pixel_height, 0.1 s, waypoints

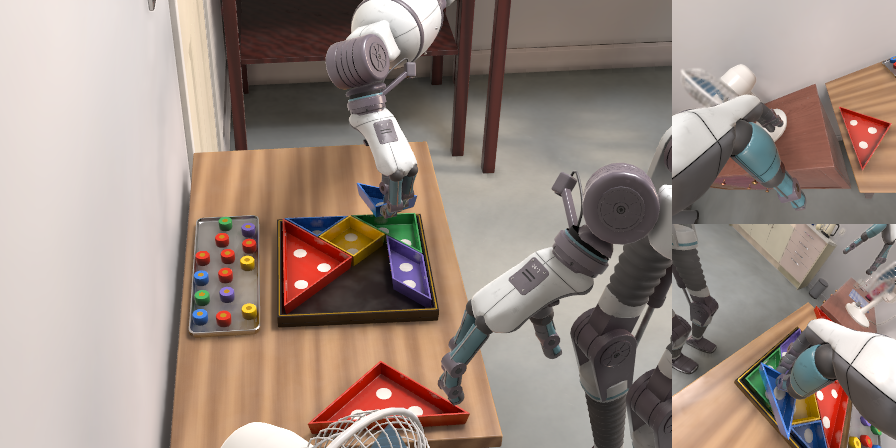R 83 1042 1428, -2 100 7, 37 7 -93, 0, tips 22 48 152, 29 65 154, 6 67 154. L 189 885 875, 0 100 0, 91 0 40, 119, tips 21 13 152, 30 -130 154, 6 -130 154. Base. Camera 1132, -1 61 79, 100 1 0

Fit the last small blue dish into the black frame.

R385211089499545501501t503521492i499486494m501494497 L501363248t500500500 B500500500
